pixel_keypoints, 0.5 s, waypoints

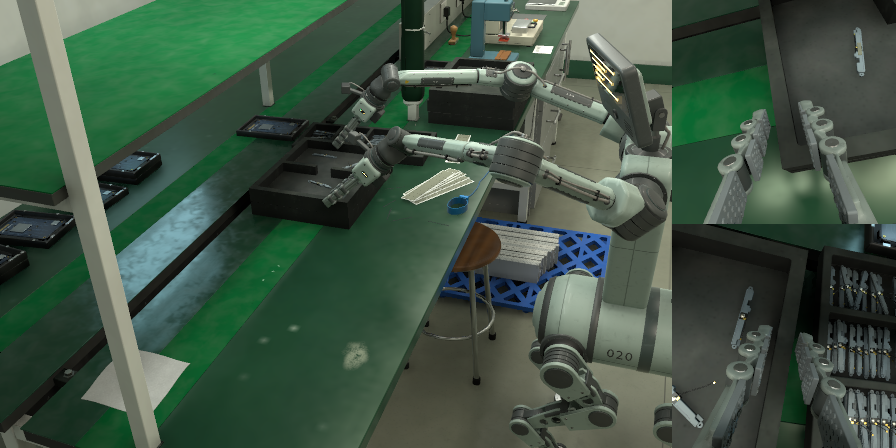R 15 -242 2101, -52 59 61, 38 -48 79, 27. L -4 -69 1808, -63 48 61, 39 -48 79, 32. Camera 927, -6 -86 -50

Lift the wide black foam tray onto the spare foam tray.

R550298477522350474530337481 L557387468527421472518437467
